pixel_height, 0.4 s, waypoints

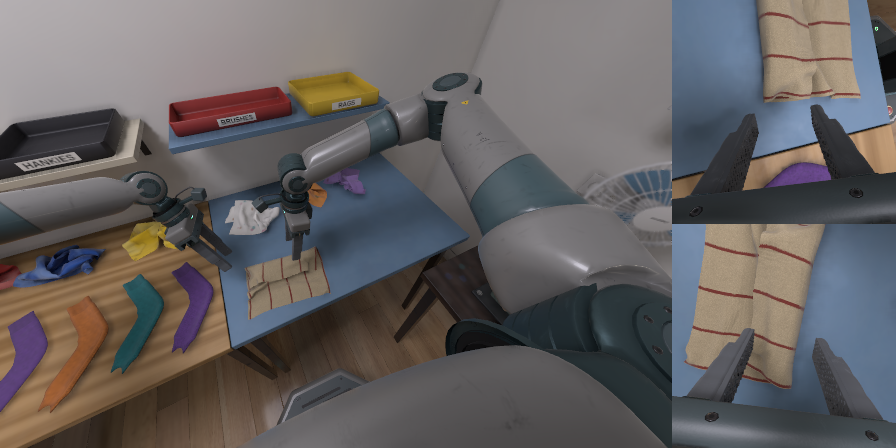R -129 559 390, -15 99 -6, -37 0 93, 65. L -315 555 345, 38 92 -11, 36 -26 -90, 59. Base. Head -23 49. Camera 652, 0 76 65, 100 0 0

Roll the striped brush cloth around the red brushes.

R291247084500501499495 L225257097
